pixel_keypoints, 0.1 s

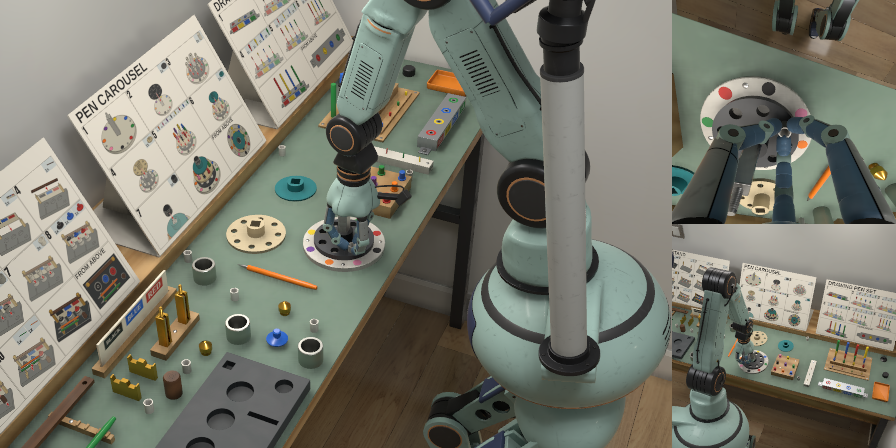R 31 37 1832, 0 79 61, -61 49 -63, 9, tips 0 -12 146, 11 6 146, -12 7 146. Base. Camera 1187, 0 -79 -61

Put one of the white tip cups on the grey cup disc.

R516450500518524498513532502t500502499i497499499m503499499 B500500500
